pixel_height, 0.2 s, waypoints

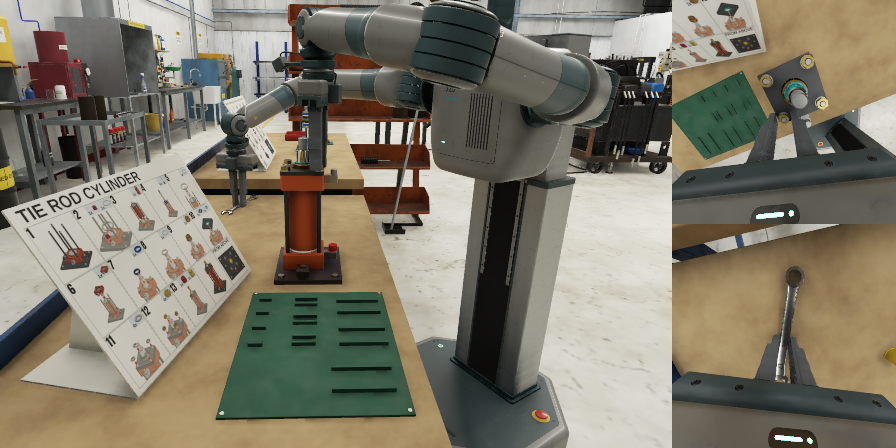R -320 421 1418, 0 100 0, 96 0 -30, 17. L -35 182 911, 0 100 0, 23 0 97, 25. Base. Camera 430, 0 33 94, 100 -1 0

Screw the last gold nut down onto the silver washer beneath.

R239202007500500500483 L318163247500421500506 B500500500
